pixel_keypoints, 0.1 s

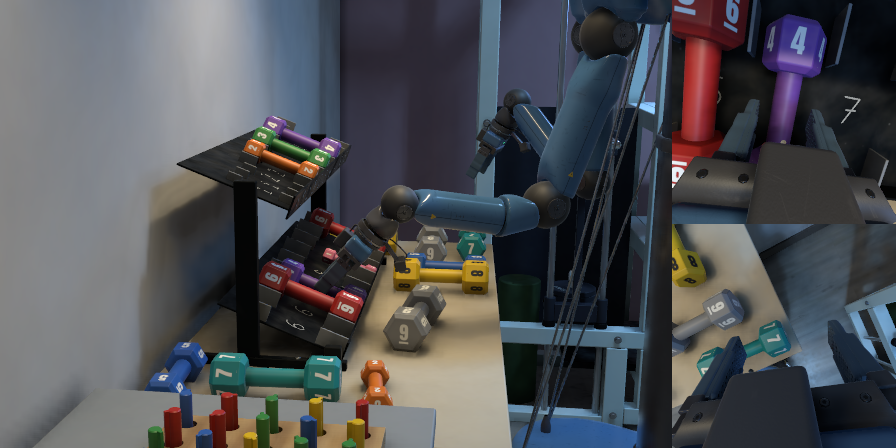R 400 -151 2536, -44 82 37, 40 -19 89, 94. L -22 119 1819, -66 71 25, 15 -20 97, 55. Base. Camera 587, 0 -98 -21

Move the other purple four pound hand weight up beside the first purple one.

R660365500 L522531502487585502480600502 B500500500
